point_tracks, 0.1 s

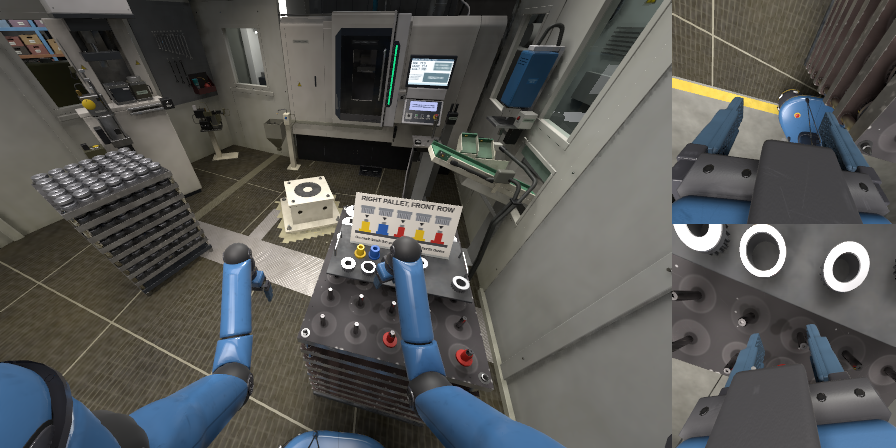R 169 197 769, -6 57 82, 95 -23 23, 54. L -289 258 808, 0 74 67, 100 5 -5, 94. Base. Camera 911, 0 -74 -67
0: (393.8, 265.8, 0.671)
1: (374.5, 283.4, 0.761)
2: (393.7, 277.2, 0.778)
10: (246.1, 275.1, 0.727)
11: (270.5, 295.6, 0.805)
12: (239.5, 293.7, 0.810)
base: (0.000, 0.000, 0.000)

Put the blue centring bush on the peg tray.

0: (390.9, 250.6, 0.702)
1: (372.5, 269.8, 0.790)
2: (390.4, 263.2, 0.810)
10: (246.1, 275.1, 0.728)
11: (270.5, 295.6, 0.805)
12: (239.5, 293.6, 0.811)
